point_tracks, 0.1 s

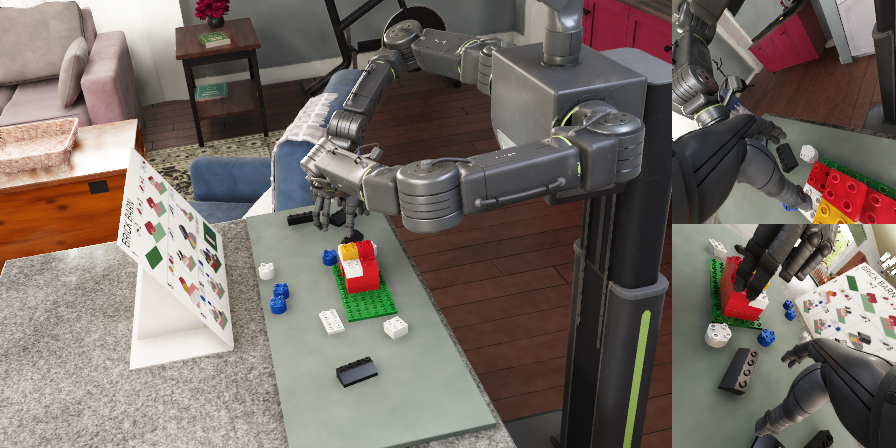R -3 -15 1612, 10 86 50, -60 45 -66, 76, tips 13 -5 105, 20 83 106, 5 84 105, -8 34 51, -18 33 47. L 43 -7 1475, 10 87 49, -35 49 -80, 76, tips 12 5 105, 20 -83 106, 5 -83 105, -8 -34 55, -18 -33 50. Base. Camera 853, -9 -86 -50
0: (328.1, 167.8, 1.553)
1: (346.3, 206.8, 1.644)
2: (320.6, 225.9, 1.580)
3: (0.013, -0.005, 0.105)
4: (0.020, 0.083, 0.106)
5: (0.005, 0.084, 0.105)
6: (-0.008, 0.034, 0.051)
7: (-0.018, 0.033, 0.047)
10: (350.7, 166.7, 1.416)
11: (348.0, 231.5, 1.437)
12: (363.4, 208.6, 1.513)
13: (0.012, 0.005, 0.105)
14: (0.020, -0.083, 0.106)
15: (0.005, -0.083, 0.105)
16: (-0.008, -0.034, 0.055)
17: (-0.018, -0.033, 0.050)
base: (0.000, 0.000, 0.000)

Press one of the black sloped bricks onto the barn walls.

0: (306.5, 155.2, 1.590)
1: (330.9, 196.5, 1.669)
2: (294.0, 209.7, 1.631)
6: (-0.008, 0.034, 0.052)
7: (-0.018, 0.034, 0.048)
10: (344.5, 164.8, 1.493)
11: (341.7, 226.3, 1.515)
12: (356.5, 204.7, 1.591)
13: (0.012, 0.004, 0.105)
15: (0.005, -0.084, 0.105)
